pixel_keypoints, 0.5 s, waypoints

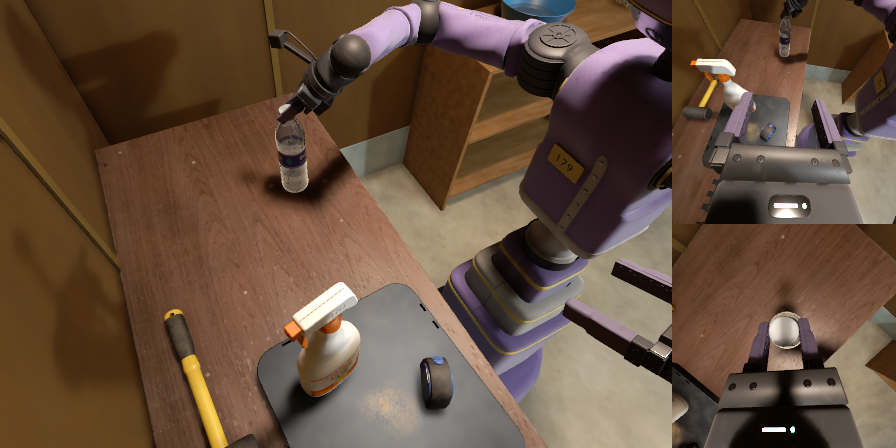R -91 -215 776, -65 29 71, 27 -78 56, 32. L 239 60 363, -56 -42 71, 82 -40 41, 68. Camera 720, 1 -59 -81

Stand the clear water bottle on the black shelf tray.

R491247455447309471452299449 L901742500792567500738636500
